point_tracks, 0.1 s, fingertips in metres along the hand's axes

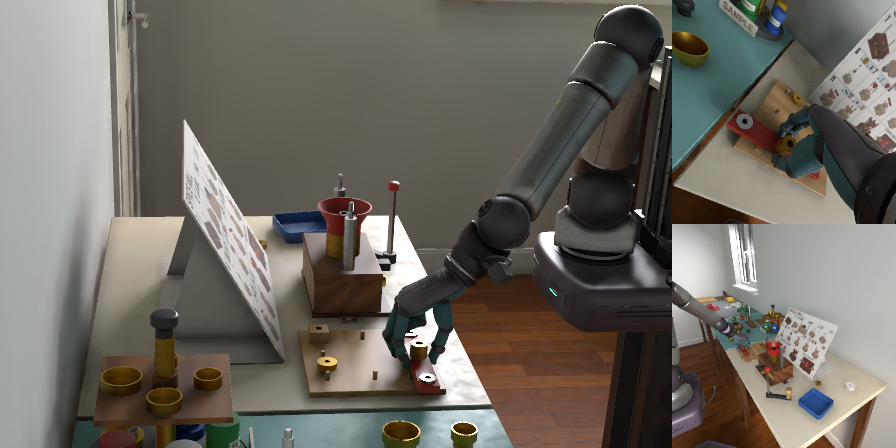R 122 197 1670, -5 94 35, -99 0 -14, 24, tips 16 26 124, 24 66 125, 6 66 125, -11 43 56, -22 42 51. Base. Camera 801, 4 -93 -35
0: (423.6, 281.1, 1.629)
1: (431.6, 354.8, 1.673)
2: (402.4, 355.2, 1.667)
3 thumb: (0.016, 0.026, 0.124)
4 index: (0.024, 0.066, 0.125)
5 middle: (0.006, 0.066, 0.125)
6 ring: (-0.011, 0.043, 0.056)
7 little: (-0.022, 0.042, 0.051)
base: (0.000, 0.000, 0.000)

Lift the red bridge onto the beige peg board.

0: (423.7, 280.8, 1.628)
1: (426.8, 354.6, 1.672)
2: (407.5, 354.8, 1.668)
3 thumb: (0.018, 0.054, 0.114)
4 index: (0.022, 0.052, 0.120)
5 middle: (0.006, 0.052, 0.119)
7 little: (-0.022, 0.041, 0.051)
